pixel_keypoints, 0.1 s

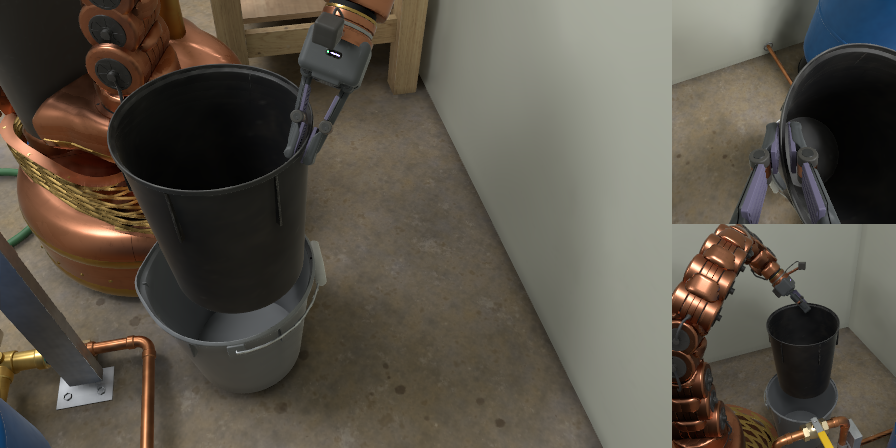R -39 -87 636, -35 92 14, -93 -36 3, 8. Camera 991, 0 -64 -77

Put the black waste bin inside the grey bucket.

R482250483445402488430390489
